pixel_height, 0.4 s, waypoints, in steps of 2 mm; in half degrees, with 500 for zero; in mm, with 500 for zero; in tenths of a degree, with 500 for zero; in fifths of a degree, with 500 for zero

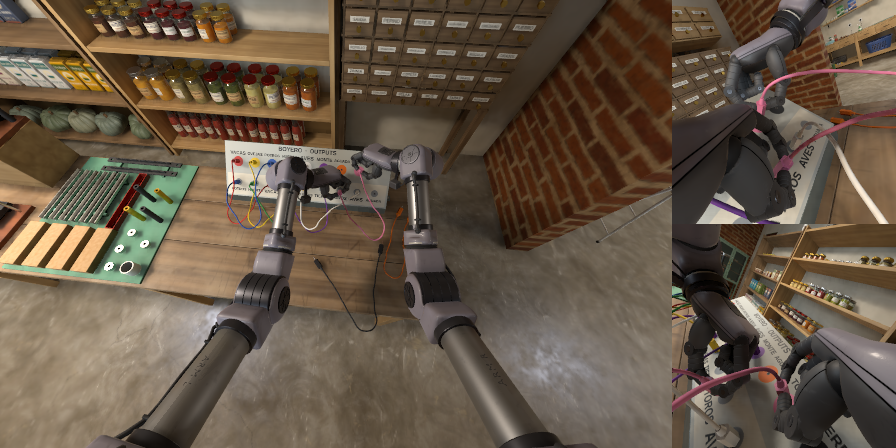R 76 577 489, -41 90 16, -64 -40 66, 2, tips 15 35 108, 22 57 110, 5 45 63, -12 43 56, -28 40 50. L 17 632 438, 40 92 -2, -77 32 -55, 2, tips 14 -34 108, 22 -57 109, 5 -46 62, -12 -44 56, -28 -40 50. Base. Head 0 63. Camera 1538, 0 89 46, 100 0 0

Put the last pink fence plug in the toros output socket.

R358170477500500500498t505518491i499480484m500500500r500500500l500500500 L340192449502499502498t503491496i499509494m500500500r500500500l500501501
